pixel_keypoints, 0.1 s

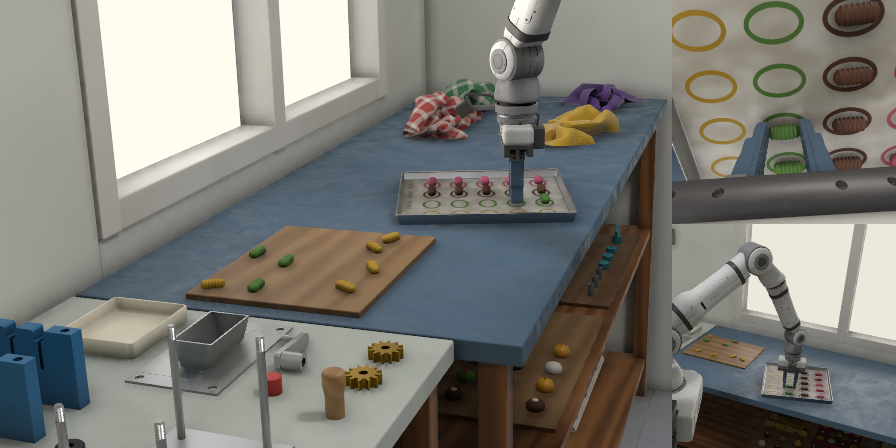R 301 -52 1760, 4 96 29, 10 -29 95, 31. Base. Camera 490, -5 -96 -29

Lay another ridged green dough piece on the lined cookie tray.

R678350501679462498677448503
